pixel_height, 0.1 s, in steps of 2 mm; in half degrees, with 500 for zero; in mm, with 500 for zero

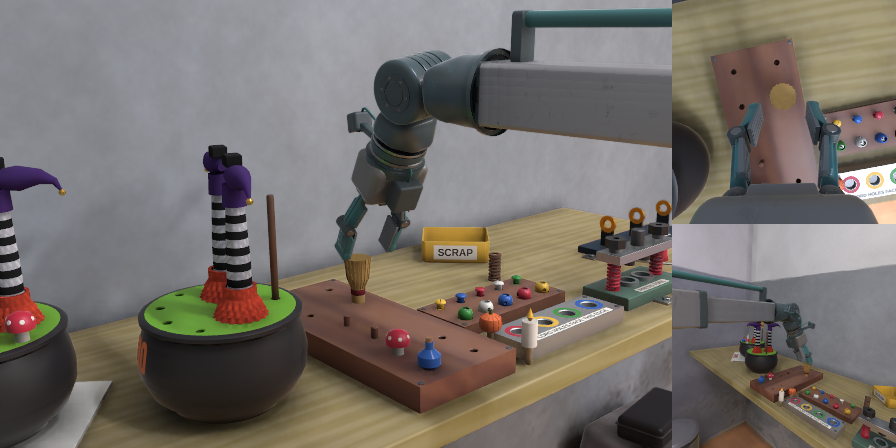R 32 258 924, -23 87 44, 88 0 47, 51. Camera 1152, -1 24 97, 100 3 0

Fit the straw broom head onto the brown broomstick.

R359260433
